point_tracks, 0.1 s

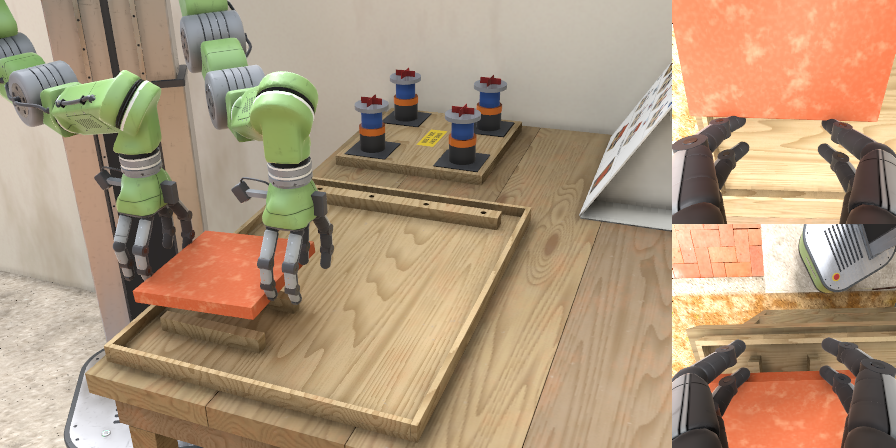R -277 52 1283, 6 88 46, 41 -44 80, 84, tips 18 -50 147, 18 50 146, -18 51 147, -18 -50 147. L -53 73 1183, 6 89 46, 39 -44 81, 85, tips 17 50 147, 18 -51 147, -18 -50 147, -18 50 147. Base. Camera 1515, -5 -89 -46
0: (144.8, 186.8, 1.227)
1: (137.4, 273.0, 1.241)
2: (176.2, 241.1, 1.324)
3: (0.018, -0.050, 0.147)
4: (0.018, 0.050, 0.146)
5: (-0.018, 0.051, 0.147)
6: (-0.018, -0.050, 0.147)
10: (291.7, 198.4, 1.128)
11: (313.5, 256.6, 1.225)
12: (282.1, 292.3, 1.140)
13: (0.017, 0.050, 0.147)
14: (0.018, -0.051, 0.147)
15: (-0.018, -0.050, 0.147)
16: (-0.018, 0.050, 0.147)
base: (0.000, 0.000, 0.000)

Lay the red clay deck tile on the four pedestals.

0: (140.9, 152.8, 1.198)
1: (135.9, 242.1, 1.209)
2: (174.8, 211.3, 1.294)
3: (0.018, -0.051, 0.147)
5: (-0.018, 0.048, 0.147)
6: (-0.018, -0.053, 0.146)
10: (279.6, 170.3, 1.115)
11: (299.2, 230.9, 1.215)
12: (266.2, 265.1, 1.128)
13: (0.023, 0.054, 0.146)
14: (0.018, -0.048, 0.146)
